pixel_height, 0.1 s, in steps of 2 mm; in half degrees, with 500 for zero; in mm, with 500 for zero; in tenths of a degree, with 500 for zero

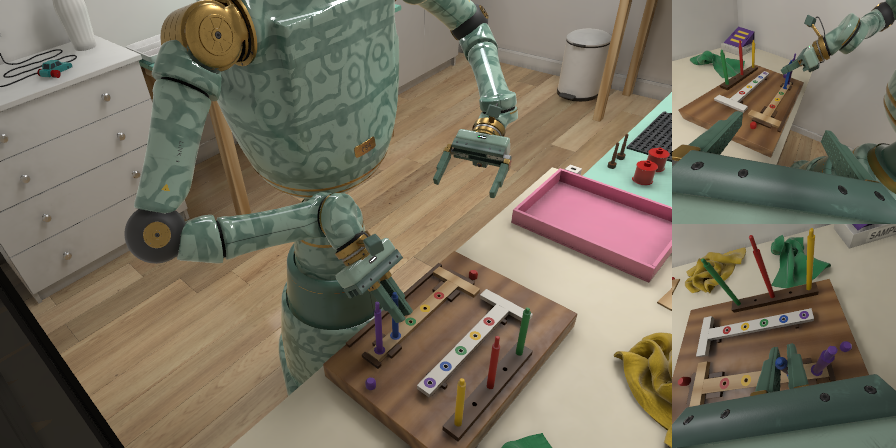R 50 704 626, 52 71 -48, -68 1 -73, 11. L 210 642 910, -48 39 -79, -85 0 52, 110. Base. Camera 1588, -6 62 78, 100 9 0

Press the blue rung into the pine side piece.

R400311442500500500510 L464183473 B500500500
